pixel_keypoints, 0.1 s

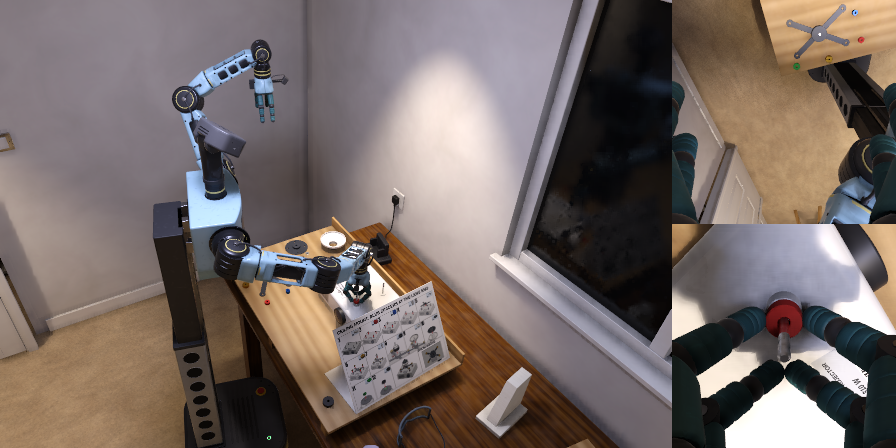R 80 273 1981, -3 80 60, -99 -11 9, 20, tips 19 -18 130, 19 18 131, -19 8 127, -19 -7 127. L -262 -415 1929, -2 80 60, 26 58 -77, 112, tips 19 66 131, 19 -66 131, -19 -66 131, -19 66 131. Base. Camera 1607, 3 -80 -60

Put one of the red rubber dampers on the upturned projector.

R522562491527599491513596492t500492500i500508500m500512502r500487502 L427284500 B500500500
